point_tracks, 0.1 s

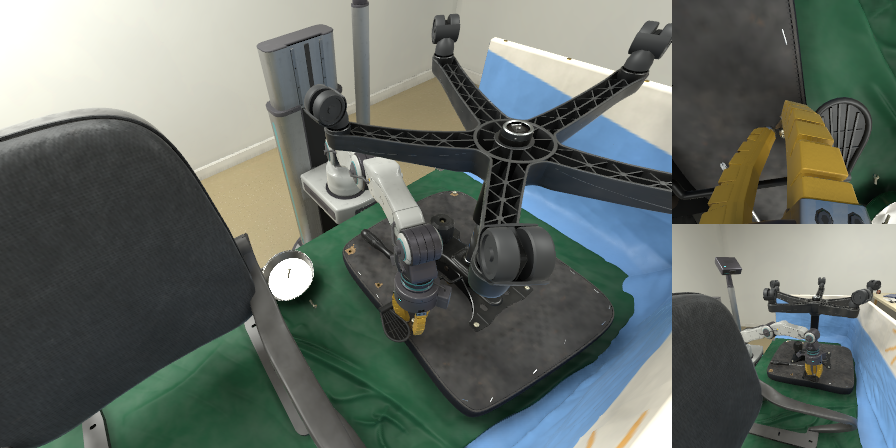R 176 221 741, 12 75 65, -83 43 -35, 21. Camera 1549, -9 -67 -74
0: (415.5, 287.7, 0.663)
1: (419.8, 316.1, 0.748)
2: (406.4, 325.8, 0.734)

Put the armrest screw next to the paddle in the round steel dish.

0: (415.5, 287.6, 0.663)
1: (416.5, 318.5, 0.745)
2: (409.9, 323.3, 0.737)
